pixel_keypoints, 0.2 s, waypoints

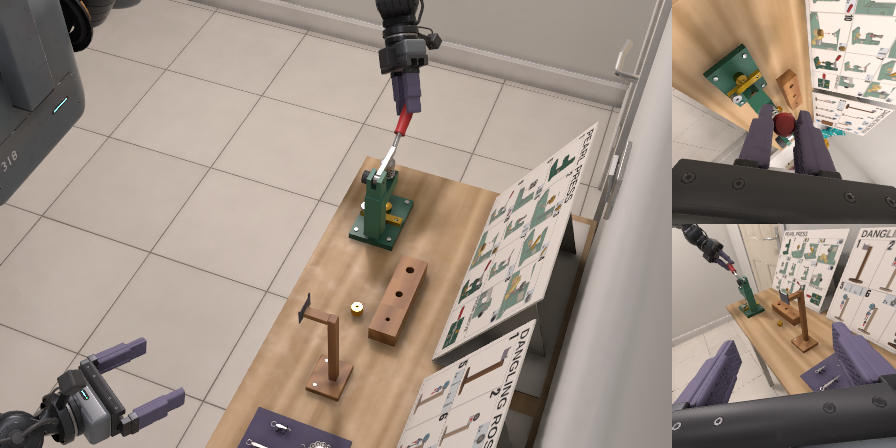R -251 208 1224, 77 -32 55, 62 59 -52, 94. L 139 -223 1680, 11 99 2, 47 -3 -88, 25. Base. Camera 2114, 0 -66 -75

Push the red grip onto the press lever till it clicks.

R242775500 L564231500579320497564327503 B500500500
